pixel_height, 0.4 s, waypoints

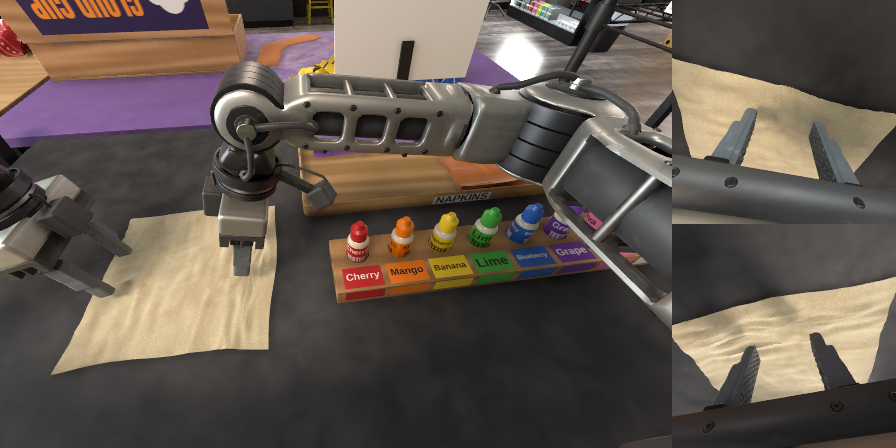R -129 323 244, -26 97 -3, 13 0 -99, 54. L -312 337 221, 25 97 3, -13 0 99, 56. Base. Head -8 48. Camera 369, 0 74 67, 100 0 0

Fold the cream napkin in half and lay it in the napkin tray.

R247258022 L114271021500500500500 E499499
